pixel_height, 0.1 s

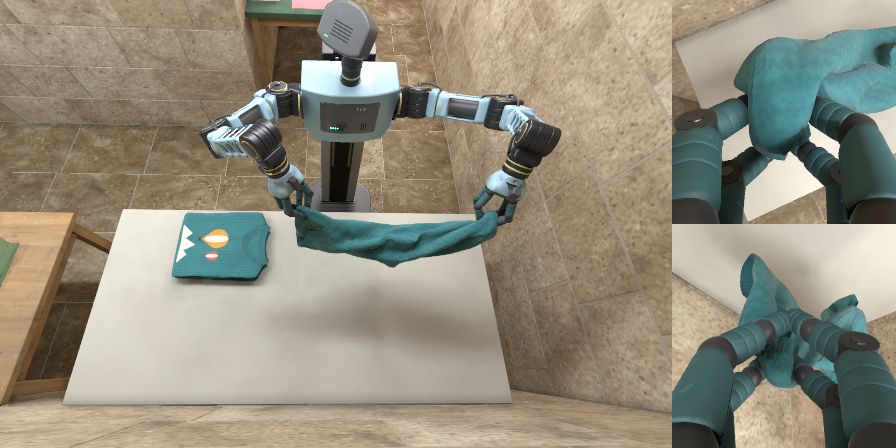R -69 727 365, 32 91 -27, 64 0 77, 0, tips 19 -1 130, 19 7 133, -19 4 132, -19 -14 132. L 401 705 328, -24 82 -52, -91 0 41, 1, tips 19 5 131, 19 -12 131, -19 -2 131, -19 6 131. Base. Camera 1226, 3 91 40, 100 -3 0

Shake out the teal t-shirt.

R300207500500500500500t500537465i500450439m500450437r500552444 L483219521500500500499t500462466i500551445m500547441r500452442 B500500500
